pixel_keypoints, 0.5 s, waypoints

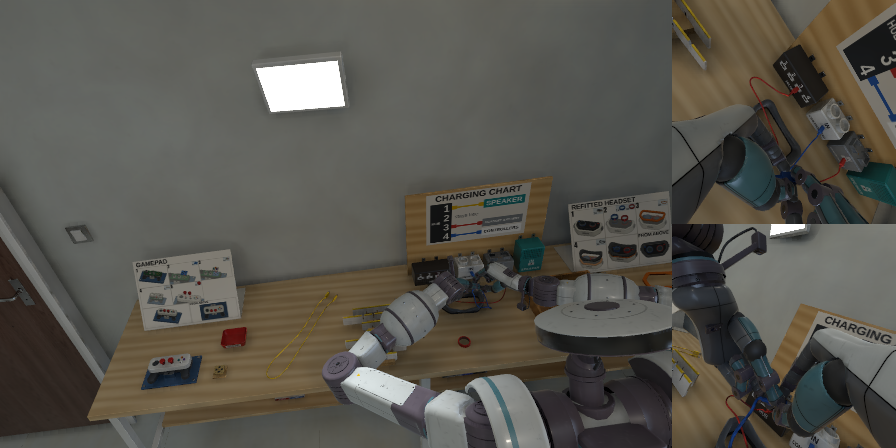R 535 224 1684, -39 42 82, -51 -84 18, 1, tips 20 42 153, 25 71 155, 9 56 79. L 513 237 1682, 90 4 44, 43 -33 -84, 1, tips 20 -44 153, 24 -75 155, 9 -55 79. Base. Camera 2186, -12 -81 -57

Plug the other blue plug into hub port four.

R663572500643593499638582500t502492500i499508500m499499512 L610594500636593503634594498t505476492i503522492m500499499 B500500500
